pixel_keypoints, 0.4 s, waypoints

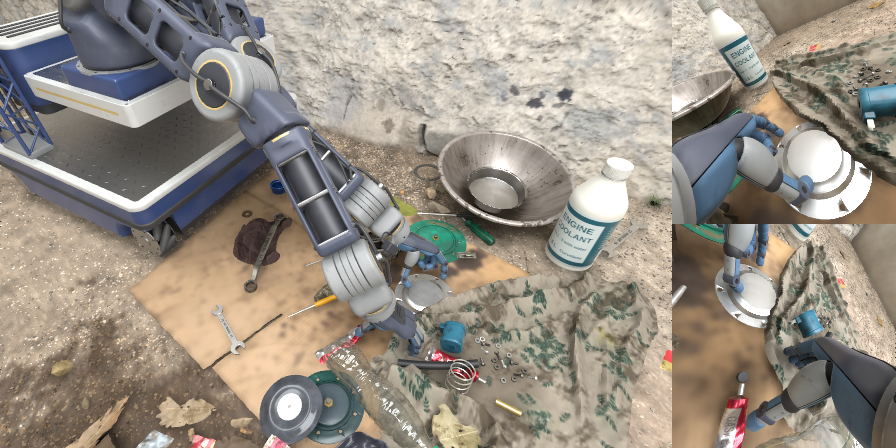R 93 207 701, -20 69 70, 98 19 9, 81, tips 13 -11 103, 18 89 104, 1 88 106, -11 90 103. L 187 117 798, 13 93 33, -96 20 -18, 44, tips 13 -2 100, 12 -81 103, 5 -36 62, -8 -34 55. Camera 657, -2 -74 -68

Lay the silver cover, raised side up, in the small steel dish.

R570613501523659501574672501t500500500i500500500m503501500r500500500 L586509473571596475604587473t501505504i500498502m500500499r500500500
